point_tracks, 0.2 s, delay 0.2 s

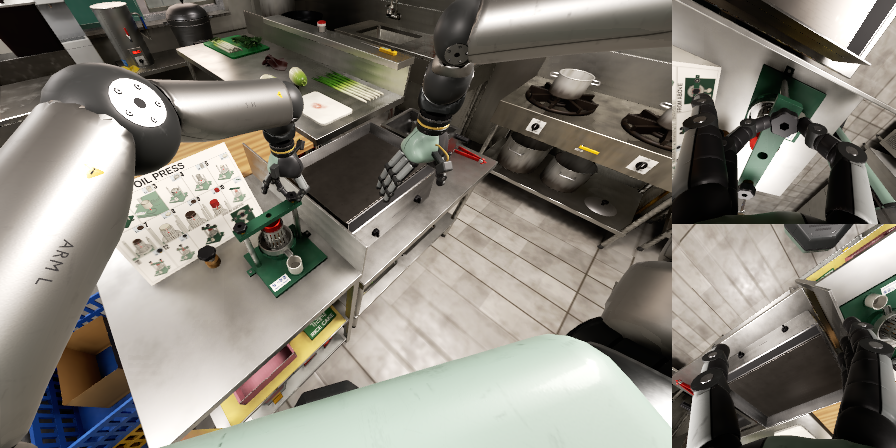R 183 -93 583, 0 63 78, -97 18 -15, 126, tips 0 -75 145, 23 74 147, 0 74 147, -23 74 147. L -131 -87 713, -1 63 78, 89 35 -28, 27, tips 0 24 144, 23 -85 142, 0 -21 146, -23 -81 144. Base. Camera 726, 0 -63 -78
0: (426.1, 139.1, 0.489)
1: (439.3, 179.3, 0.593)
2: (382.8, 189.1, 0.572)
3: (0.000, -0.075, 0.145)
4: (0.023, 0.074, 0.147)
5: (0.000, 0.074, 0.147)
6: (-0.023, 0.074, 0.147)
10: (284.0, 159.2, 0.620)
11: (297.2, 195.9, 0.707)
12: (283.8, 190.8, 0.720)
13: (0.000, 0.024, 0.144)
14: (0.023, -0.085, 0.142)
15: (0.000, -0.021, 0.146)
16: (-0.023, -0.081, 0.144)
base: (0.000, 0.000, 0.000)

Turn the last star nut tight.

0: (426.3, 139.2, 0.489)
1: (439.4, 179.4, 0.593)
2: (382.9, 189.1, 0.571)
10: (283.8, 159.2, 0.619)
11: (297.4, 196.2, 0.705)
12: (283.2, 190.8, 0.719)
13: (0.000, 0.025, 0.144)
14: (0.023, -0.086, 0.142)
15: (0.000, -0.022, 0.145)
